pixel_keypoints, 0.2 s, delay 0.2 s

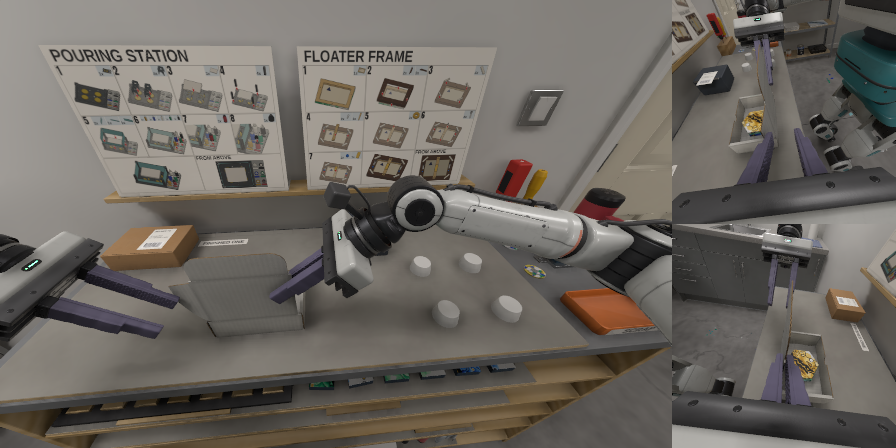R -95 115 382, -76 55 33, -7 -58 81, 6. L -272 141 348, 76 49 42, 7 58 -81, 38. Base. Head -12 35. Camera 1288, 0 -81 -58

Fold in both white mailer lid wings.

R497546500443607506445592494 L263564584340633572358586572 B500500500 E500500
